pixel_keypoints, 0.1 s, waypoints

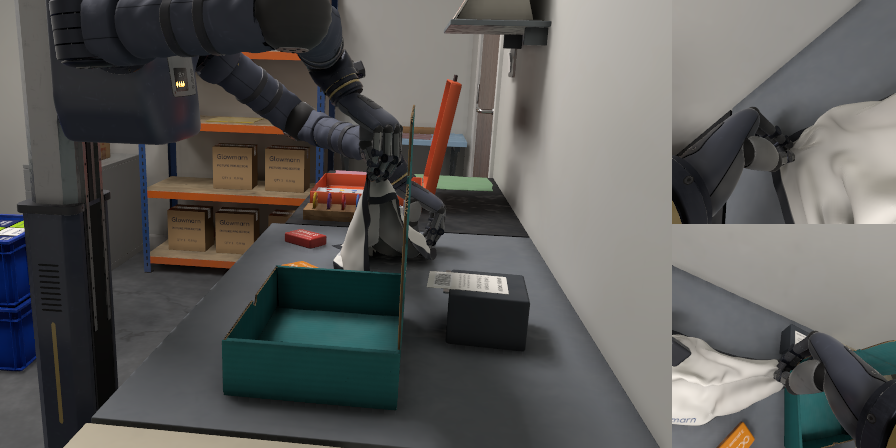R 71 -87 1116, -3 97 24, 88 14 -45, 0, tips 19 43 124, 20 57 124, 8 51 126, -13 50 121, -28 52 109. L 186 43 1372, -2 97 24, -100 -4 8, 1, tips 15 -36 126, 21 -54 126, 4 -50 126, -12 -47 122, -28 -51 109. Base. Camera 386, 3 -97 -24

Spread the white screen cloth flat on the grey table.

R545318500536423500547425500t502537477i500482492m497487493l501499500 L590449501583533501590532502t506455474i497529486m501514492r500500500l500502500 B500500500
